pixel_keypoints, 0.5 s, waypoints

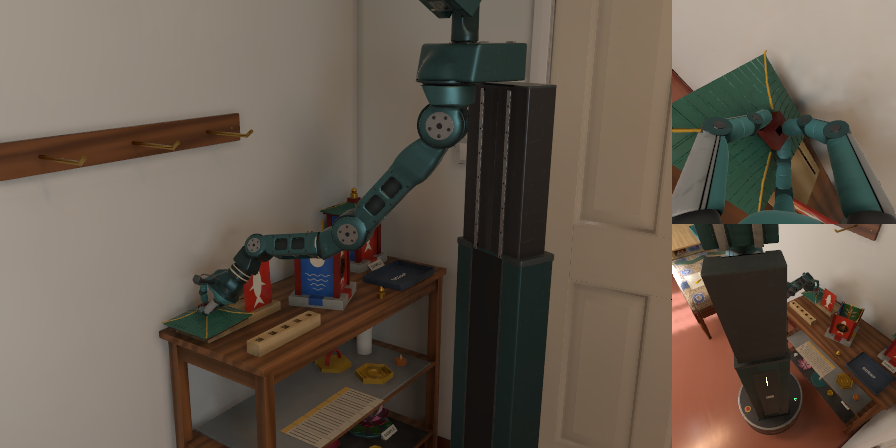R -356 215 1883, -61 46 65, 26 -66 71, 23, tips 0 -25 152, 6 4 144, -23 13 152. Base. Camera 782, -1 -96 -26

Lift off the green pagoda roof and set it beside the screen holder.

R392590500367626498374605501t500497500i503502501m496502500 B500500500
